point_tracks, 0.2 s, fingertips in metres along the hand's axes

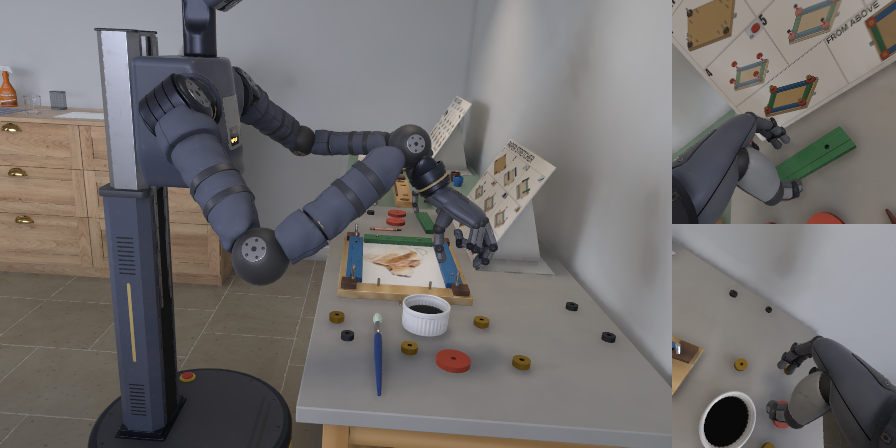R 221 61 973, -4 95 31, 97 11 -21, 46, tips 15 17 124, 24 78 126, 6 78 125, -10 40 66, -21 39 60. L 278 -44 1645, -5 95 30, -100 -3 -4, 52, tips 15 -14 124, 24 -80 125, 6 -80 125, -10 -40 66, -21 -39 59. Base. Camera 501, 4 -95 -31
0: (466.6, 192.0, 0.936)
1: (440.1, 254.6, 0.980)
2: (477.7, 259.3, 0.966)
3 thumb: (0.015, 0.017, 0.124)
4 index: (0.024, 0.078, 0.126)
5 middle: (0.006, 0.078, 0.125)
6 ring: (-0.010, 0.040, 0.066)
7 little: (-0.021, 0.039, 0.060)
10: (430.7, 169.5, 1.609)
11: (415.1, 208.0, 1.644)
12: (438.6, 208.9, 1.647)
13 thumb: (0.015, -0.014, 0.124)
14 index: (0.024, -0.080, 0.125)
15 middle: (0.006, -0.080, 0.125)
16 ring: (-0.010, -0.040, 0.066)
17 little: (-0.021, -0.039, 0.059)
base: (0.000, 0.000, 0.000)

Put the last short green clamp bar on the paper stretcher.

0: (466.7, 192.1, 0.936)
1: (440.2, 254.7, 0.980)
2: (477.8, 259.3, 0.966)
4 index: (0.023, 0.077, 0.126)
10: (430.1, 174.9, 1.614)
11: (414.6, 213.2, 1.649)
12: (438.2, 213.9, 1.652)
13 thumb: (0.015, -0.013, 0.124)
14 index: (0.024, -0.081, 0.125)
